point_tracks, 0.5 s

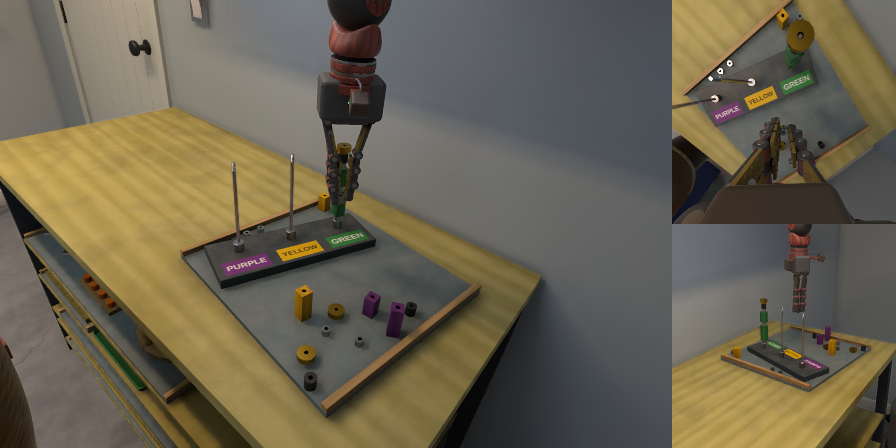R 10 -58 661, -7 83 55, 99 -2 16, 12. Base. Camera 496, 8 -83 -54
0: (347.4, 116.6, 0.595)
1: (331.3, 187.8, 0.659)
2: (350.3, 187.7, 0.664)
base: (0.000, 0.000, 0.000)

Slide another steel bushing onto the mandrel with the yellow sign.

0: (306.8, 64.4, 0.606)
1: (295.8, 140.5, 0.666)
2: (311.8, 138.6, 0.678)
